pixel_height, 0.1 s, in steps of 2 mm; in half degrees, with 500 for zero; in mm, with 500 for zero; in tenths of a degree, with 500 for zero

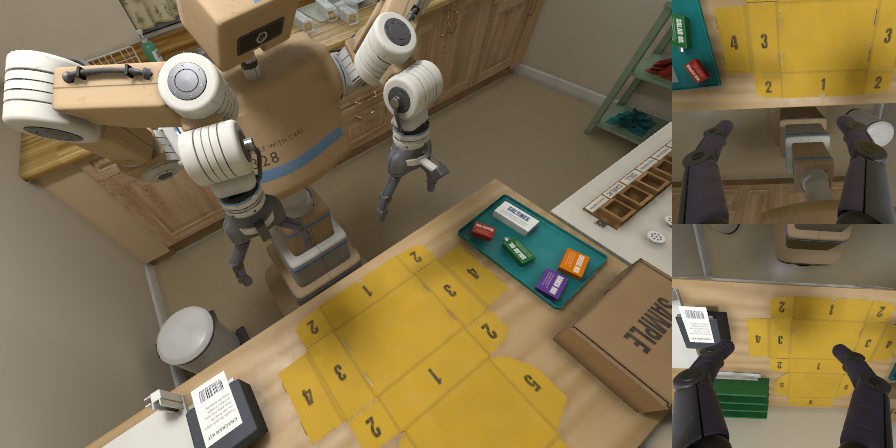R -157 453 268, 5 100 -6, 83 -1 55, 109, tips 0 -63 146, 0 62 147. L 95 487 415, 3 100 -6, -84 -1 -55, 116, tips 0 67 148, 0 -65 149. Base. Camera 1609, -9 80 60, 99 12 0

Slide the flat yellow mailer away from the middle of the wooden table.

R285280564493500493485t500506500i500489500 L418212550491501496499t500499498i500500498 B500500500
